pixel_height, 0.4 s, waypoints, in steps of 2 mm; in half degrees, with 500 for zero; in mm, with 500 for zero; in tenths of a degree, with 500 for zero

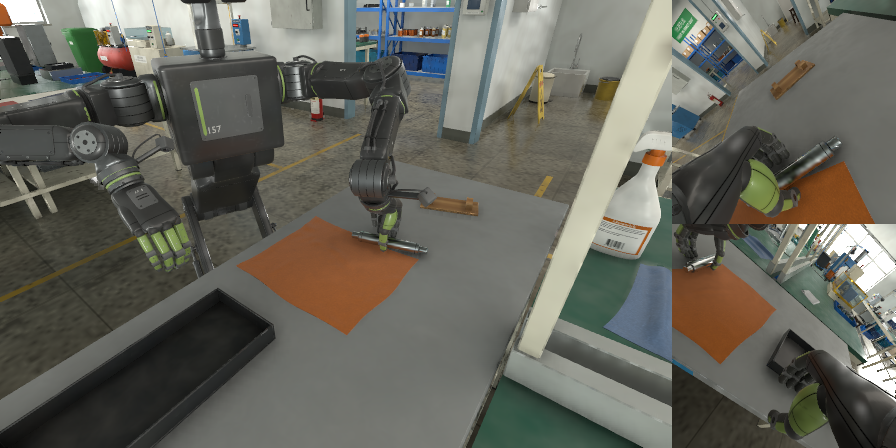R -310 396 532, 0 100 0, 80 0 -60, 39, tips 15 20 124, 21 74 125, 4 75 125, -12 75 122, -28 77 109. L 111 466 673, -1 100 1, -40 0 -92, 42, tips 15 -18 124, 21 -75 125, 4 -75 125, -13 -76 122, -27 -78 109. Base. Camera 1286, -1 53 85, 100 1 0

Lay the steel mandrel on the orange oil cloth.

R172253445500500500501t500500500i500500500m500500500r500501500l500501500 L386242405499500501501t500500500i499500500m500501500r500500500l500500500
